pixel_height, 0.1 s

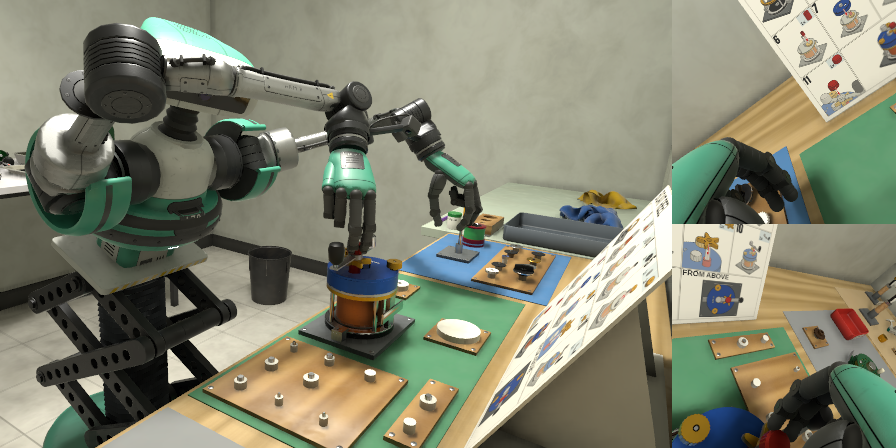R 42 208 706, -1 100 1, 8 1 -100, 17, tips 13 30 124, 24 62 125, 6 63 125, -9 40 59, -21 40 53. L 236 225 932, 0 100 0, -89 0 45, 29, tips 15 -24 124, 24 -69 125, 6 -69 125, -10 -40 66, -22 -40 59. Base. Camera 356, 1 25 97, 100 -5 0

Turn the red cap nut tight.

R355241147500467500502t500500500i501502500m500502500r500500501l501500500 L449221131500500500501t500501501i500500500m499500501r500500500l501500499 B500500500
